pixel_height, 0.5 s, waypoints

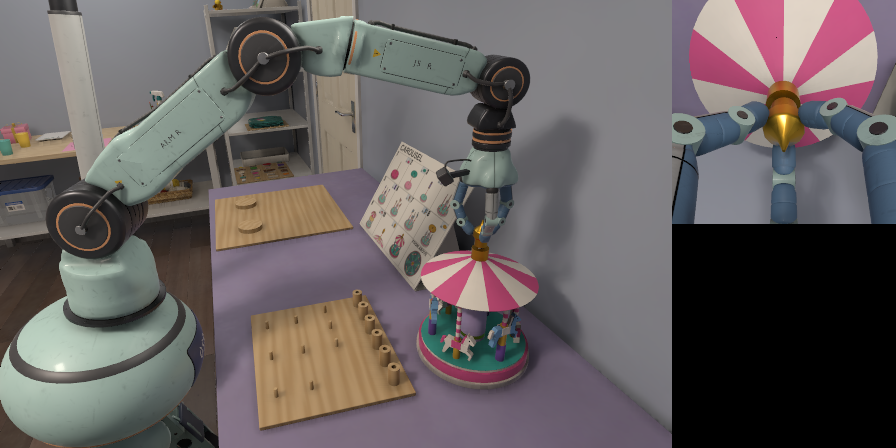R 240 345 687, 0 100 0, 10 0 99, 25, tips 0 -21 146, 18 10 146, -18 10 146. Base. Camera 616, -2 42 91, 100 5 0

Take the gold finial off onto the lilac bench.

R481228272500378500485t500506497i491495496m509495496
